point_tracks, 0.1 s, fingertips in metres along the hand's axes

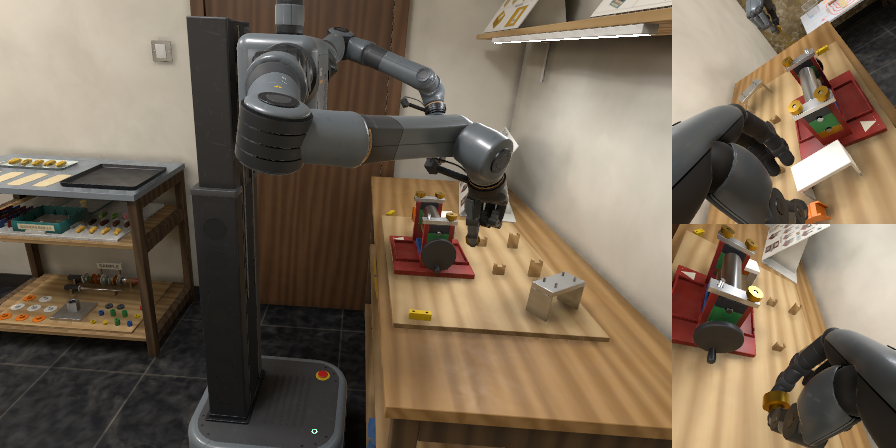R 278 27 878, -4 93 37, 56 -29 78, 0, tips 17 36 123, 25 59 125, 6 45 63, -14 43 57. L 297 -201 1347, -4 93 37, -21 -37 91, 35, tips 17 -21 123, 26 -72 124, 6 -72 124, -13 -40 67. Base. Camera 1283, 4 -93 -37
0: (484.4, 178.6, 0.833)
1: (472.6, 238.0, 0.871)
2: (475.8, 234.9, 0.886)
3 thumb: (0.017, 0.036, 0.123)
4 index: (0.025, 0.059, 0.125)
5 middle: (0.006, 0.045, 0.063)
6 ring: (-0.014, 0.043, 0.057)
10: (437.0, 117.4, 1.303)
11: (428.5, 155.2, 1.372)
12: (435.8, 159.4, 1.322)
13 thumb: (0.017, -0.021, 0.123)
14 index: (0.026, -0.072, 0.124)
15 middle: (0.006, -0.072, 0.124)
16 ring: (-0.013, -0.040, 0.067)
base: (0.000, 0.000, 0.000)

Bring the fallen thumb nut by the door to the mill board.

0: (481.4, 200.7, 0.863)
1: (469.9, 257.1, 0.901)
2: (474.4, 254.2, 0.915)
3 thumb: (0.020, 0.046, 0.120)
4 index: (0.024, 0.049, 0.121)
10: (437.1, 117.5, 1.303)
11: (428.5, 155.3, 1.372)
12: (435.9, 159.4, 1.322)
14 index: (0.025, -0.072, 0.124)
